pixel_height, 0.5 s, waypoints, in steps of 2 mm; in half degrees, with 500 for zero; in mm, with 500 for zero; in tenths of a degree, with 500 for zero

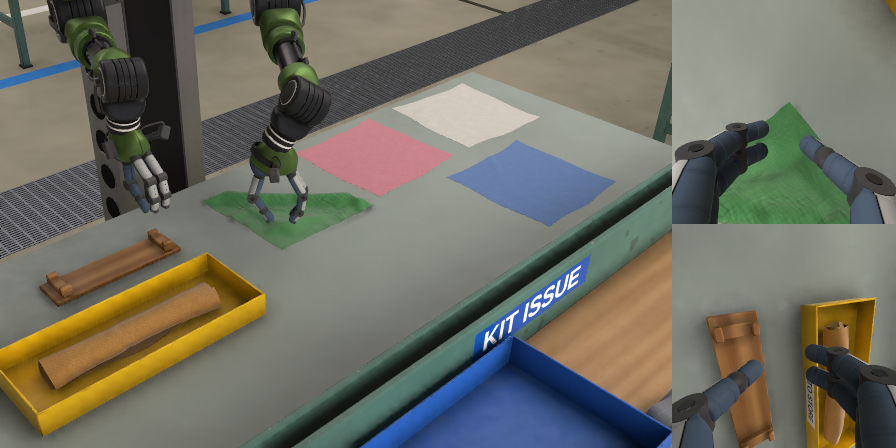R -325 803 1298, 33 88 -33, 61 -47 -63, 39, tips 0 -29 146, 12 28 147, -12 28 146. L -91 861 1359, 11 99 -10, -99 11 1, 28, tips 0 23 146, 12 -22 147, -12 -22 147. Base. Camera 1724, 1 54 84, 100 -2 0

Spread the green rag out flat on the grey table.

R150202460500500500499t500500500i500500500m500500500 L281235408512500512500t500500500i500500500m500500501
